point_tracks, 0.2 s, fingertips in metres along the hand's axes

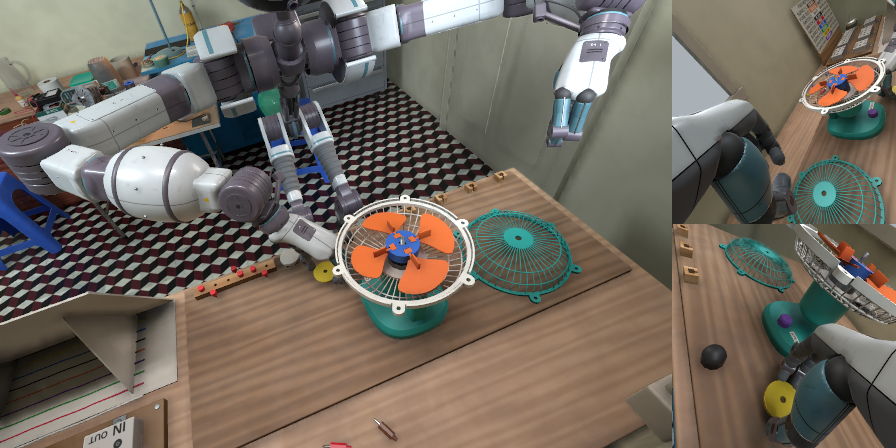R -26 102 760, 13 66 74, 90 23 -37, 49, tips 22 23 153, 34 92 154, 9 93 154. L 392 -148 601, 6 78 62, 43 -58 69, 4, tips 24 -41 133, 26 -76 136, 9 -54 92. Base. Camera 1454, -13 -67 -73
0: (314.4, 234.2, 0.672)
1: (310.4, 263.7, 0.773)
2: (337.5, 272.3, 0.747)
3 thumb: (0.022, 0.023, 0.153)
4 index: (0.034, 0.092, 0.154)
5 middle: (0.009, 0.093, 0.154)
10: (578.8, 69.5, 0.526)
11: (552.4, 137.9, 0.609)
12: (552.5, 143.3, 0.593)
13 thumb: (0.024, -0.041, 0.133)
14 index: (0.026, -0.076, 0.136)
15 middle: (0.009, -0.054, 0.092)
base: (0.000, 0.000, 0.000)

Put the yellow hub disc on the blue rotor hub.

0: (314.0, 232.6, 0.668)
1: (313.0, 263.4, 0.766)
2: (334.0, 270.0, 0.747)
3 thumb: (0.023, 0.033, 0.151)
4 index: (0.033, 0.087, 0.154)
5 middle: (0.009, 0.086, 0.153)
10: (578.8, 69.5, 0.526)
11: (552.4, 137.8, 0.609)
12: (552.6, 143.3, 0.593)
14 index: (0.026, -0.077, 0.135)
